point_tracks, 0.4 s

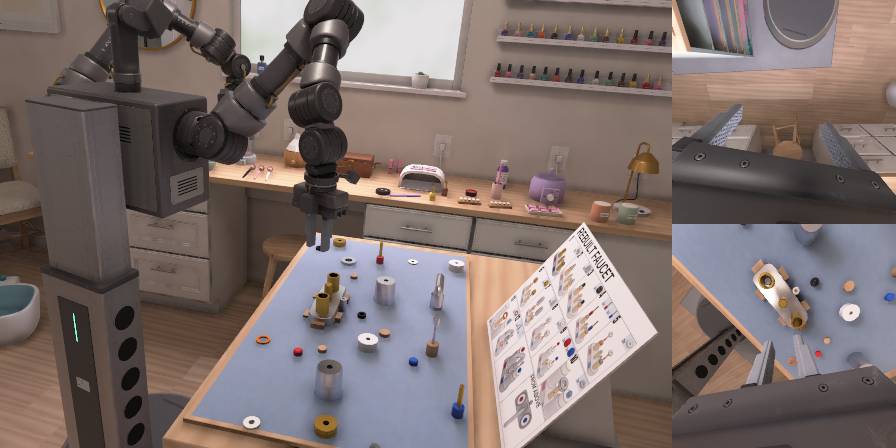R -38 40 1108, -6 93 36, 79 27 -55, 27. L -319 -290 1685, -6 93 36, -89 -21 40, 110. Base. Camera 619, 6 -93 -36
0: (319.9, 187.4, 1.064)
1: (308.3, 238.8, 1.121)
2: (325.8, 245.3, 1.095)
10: (234.9, 93.8, 1.642)
11: (218.8, 129.2, 1.711)
12: (252.1, 135.1, 1.660)
base: (0.000, 0.000, 0.000)

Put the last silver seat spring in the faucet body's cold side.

0: (320.0, 187.3, 1.065)
1: (308.5, 238.6, 1.121)
2: (326.0, 245.1, 1.095)
10: (235.0, 94.0, 1.643)
11: (218.9, 129.3, 1.712)
12: (252.2, 135.2, 1.661)
base: (-0.107, 0.000, 0.000)
